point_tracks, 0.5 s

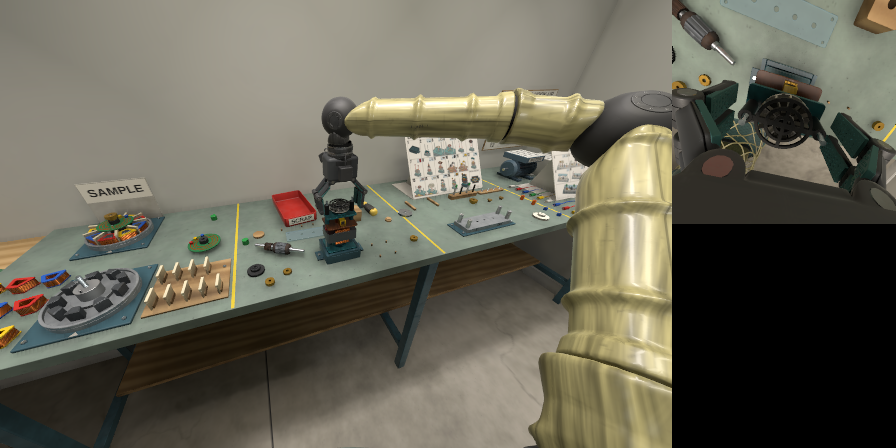R 10 -51 642, 0 84 55, 94 -18 27, 104. Base. Head -15 33. Camera 477, 0 -84 -54
0: (338.9, 164.2, 0.577)
1: (317.7, 208.7, 0.625)
2: (358.4, 201.9, 0.659)
base: (0.000, 0.000, 0.000)
head: (-0.270, 0.575)

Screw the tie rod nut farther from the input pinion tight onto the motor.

0: (343.1, 144.8, 0.553)
1: (320.7, 192.7, 0.601)
2: (362.7, 186.5, 0.635)
head: (-0.272, 0.575)
